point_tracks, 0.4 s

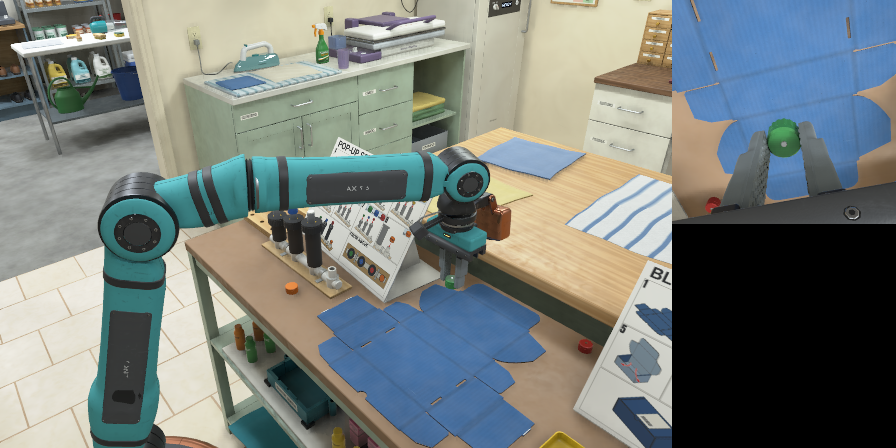R 231 107 1050, 4 87 49, -61 -36 70, 26. Base. Camera 793, -4 -87 -49
0: (455.3, 224.1, 0.992)
1: (460.1, 281.7, 1.034)
2: (442.6, 271.7, 1.066)
base: (0.000, 0.000, 0.000)

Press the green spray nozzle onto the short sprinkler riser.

0: (409.8, 196.0, 1.050)
1: (414.0, 250.3, 1.098)
2: (402.7, 243.9, 1.121)
